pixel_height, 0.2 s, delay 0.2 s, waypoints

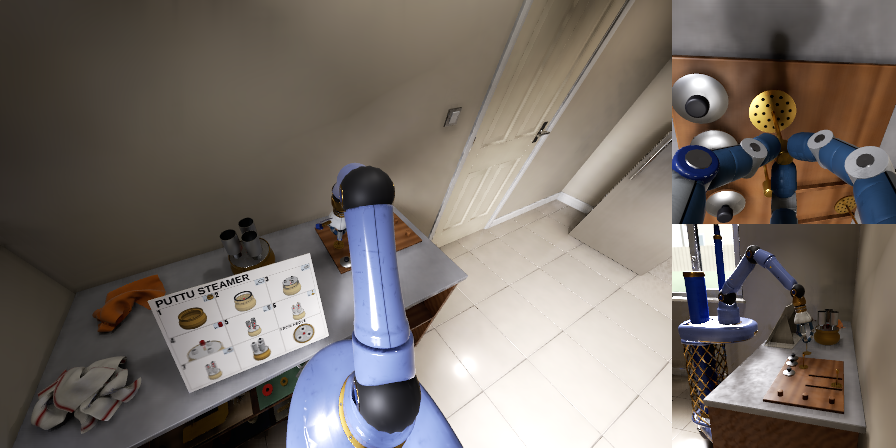R 13 656 649, -4 97 22, 1 -22 98, 8, tips 0 -12 146, 10 6 147, -11 6 147. Base. Camera 785, 0 68 73, 100 0 0

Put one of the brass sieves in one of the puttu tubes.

R336230143500502500492t500507496i491495495m509495496 B500500500
